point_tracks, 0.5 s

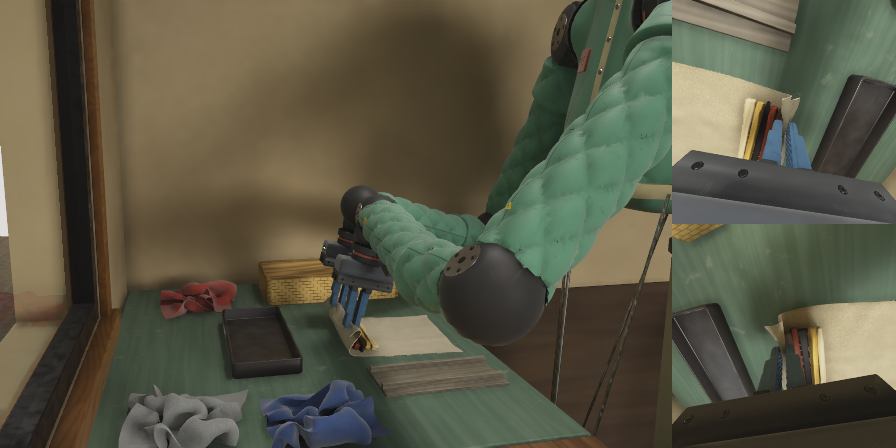R 4 163 1363, -24 96 12, 94 20 26, 7. L 30 188 1233, -24 96 12, -94 -20 -26, 8. Base. Camera 467, 1 -98 -18
0: (350.4, 245.4, 1.348)
1: (330.8, 298.3, 1.359)
2: (342.8, 300.5, 1.366)
10: (366.1, 260.9, 1.219)
11: (344.0, 319.2, 1.229)
12: (357.4, 321.5, 1.237)
base: (0.000, 0.000, 0.000)

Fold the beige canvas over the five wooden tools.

0: (352.7, 245.6, 1.350)
1: (332.3, 298.1, 1.360)
2: (343.7, 300.4, 1.367)
10: (368.6, 261.1, 1.219)
11: (346.0, 319.1, 1.230)
12: (358.8, 321.5, 1.237)
